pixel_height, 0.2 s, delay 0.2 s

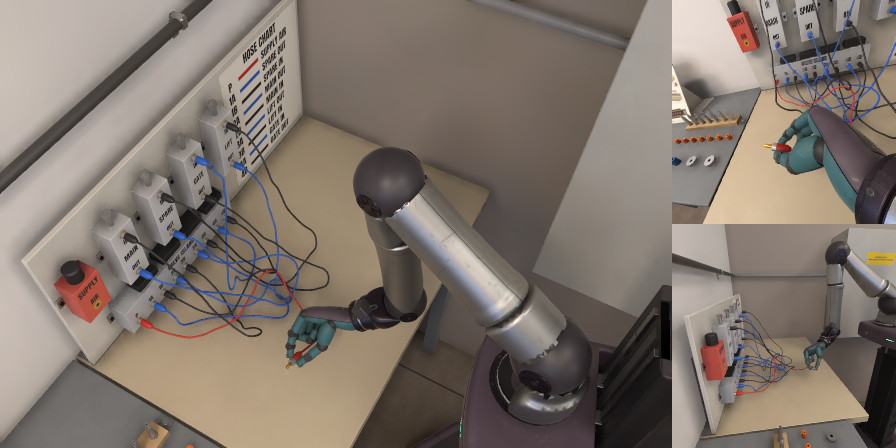R -76 1180 563, -52 61 -59, -75 0 66, 2, tips 15 35 124, 16 59 125, 7 45 63, -10 43 56, -22 42 51. Base. Camera 1280, 0 80 59, 100 0 0

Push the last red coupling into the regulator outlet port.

R262356125498545502498t501509497i502491497m500500500r500500499l500500500 B500500500
